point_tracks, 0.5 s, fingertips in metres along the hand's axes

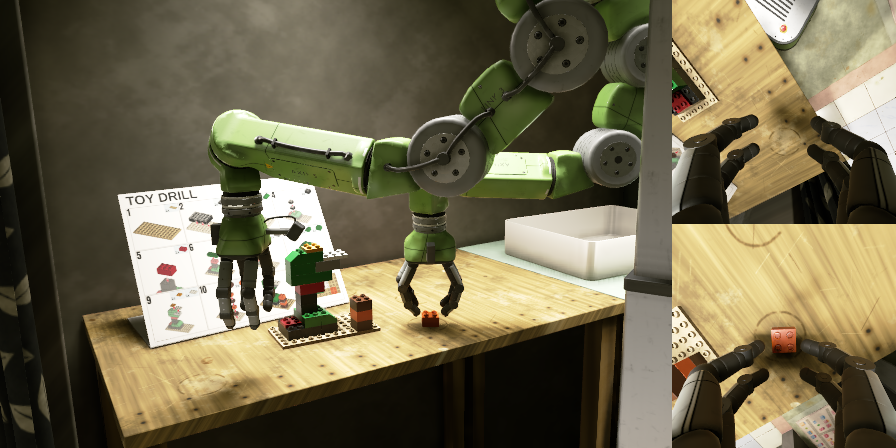R 177 152 1142, 5 96 28, 99 -2 -11, 39, tips 19 -28 146, 18 26 146, -18 26 146, -18 -26 146. L -131 131 922, 4 98 20, -14 20 -97, 57, tips 18 37 147, 18 -37 147, -18 -37 146, -18 36 146. Base. Camera 427, -4 -98 -20
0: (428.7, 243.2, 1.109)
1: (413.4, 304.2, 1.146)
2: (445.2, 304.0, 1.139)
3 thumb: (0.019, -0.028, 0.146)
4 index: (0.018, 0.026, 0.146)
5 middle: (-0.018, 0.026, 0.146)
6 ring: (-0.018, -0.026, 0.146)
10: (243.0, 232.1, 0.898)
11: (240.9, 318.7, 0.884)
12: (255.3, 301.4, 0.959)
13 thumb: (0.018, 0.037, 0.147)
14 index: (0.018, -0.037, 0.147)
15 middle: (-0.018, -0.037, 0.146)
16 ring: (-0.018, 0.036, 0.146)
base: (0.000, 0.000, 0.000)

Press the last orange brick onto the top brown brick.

0: (430.3, 256.9, 1.115)
1: (413.1, 317.2, 1.151)
2: (447.2, 317.3, 1.144)
3 thumb: (0.019, -0.030, 0.147)
4 index: (0.018, 0.030, 0.147)
5 middle: (-0.018, 0.029, 0.147)
6 ring: (-0.018, -0.029, 0.147)
10: (243.1, 232.1, 0.898)
11: (240.9, 318.8, 0.884)
12: (255.4, 301.3, 0.959)
